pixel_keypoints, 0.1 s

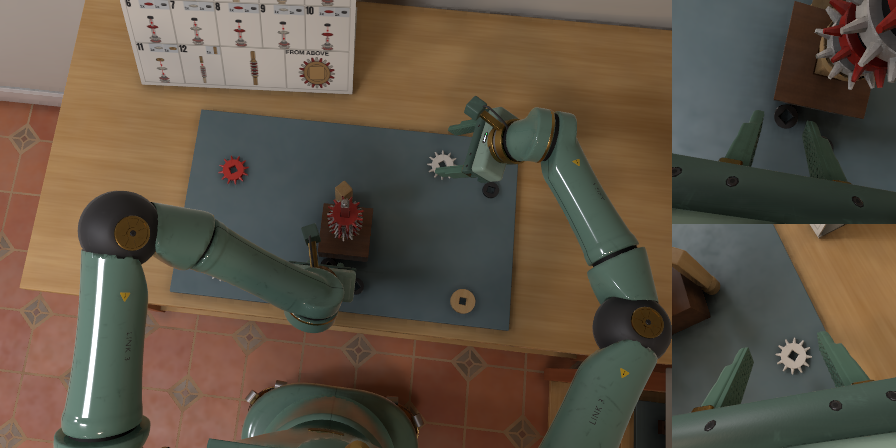R 199 -128 1064, -52 -1 86, 32 -93 19, 70. L -20 78 1076, 6 -15 99, 99 11 -4, 43. Base. Camera 1125, -2 -22 -98

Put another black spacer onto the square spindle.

R664379500 L483589501505567501470561501 B500500500
